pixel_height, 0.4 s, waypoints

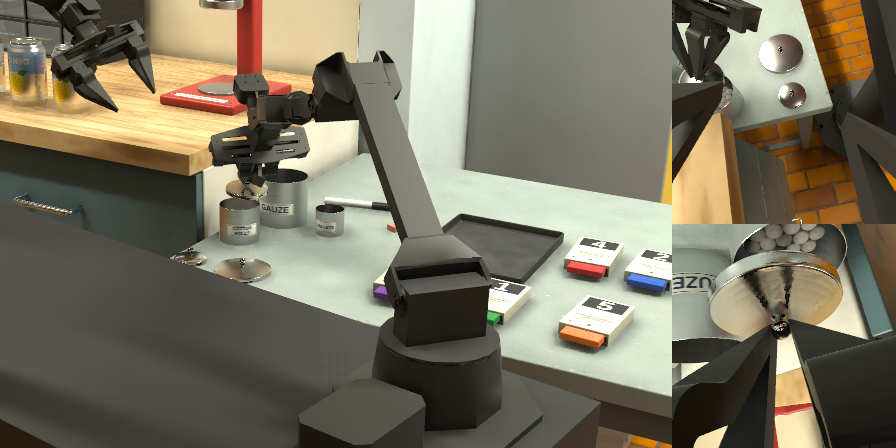R -125 535 1699, -26 70 67, -93 1 -38, 8. L -298 402 1661, 60 70 -39, -73 29 -62, 66. Camera 643, 1 34 94, 100 -3 0

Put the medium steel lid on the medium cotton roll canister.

R244178102496501499492 L131095241
